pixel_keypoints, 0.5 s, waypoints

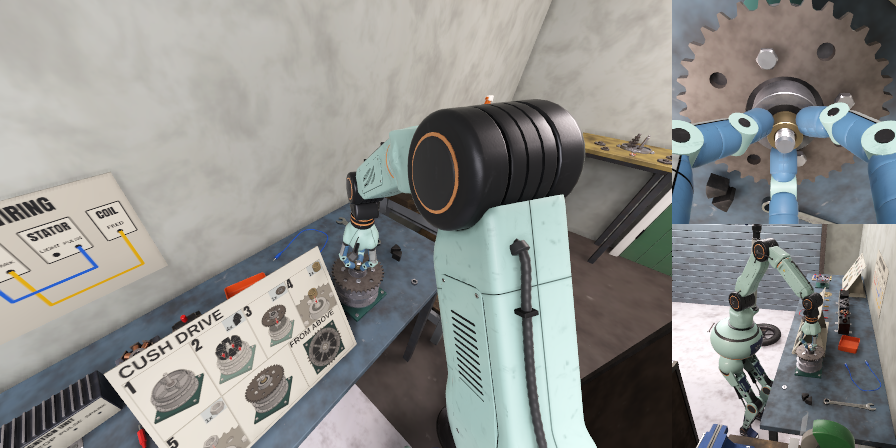R 65 112 720, 0 78 63, -69 -46 56, 17, tips 0 -16 146, 15 9 146, -14 8 146. Base. Camera 1534, 0 -78 -63

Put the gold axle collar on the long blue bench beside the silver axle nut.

R529488460528543470523537459t500510496i486492493m513493494 B500500500
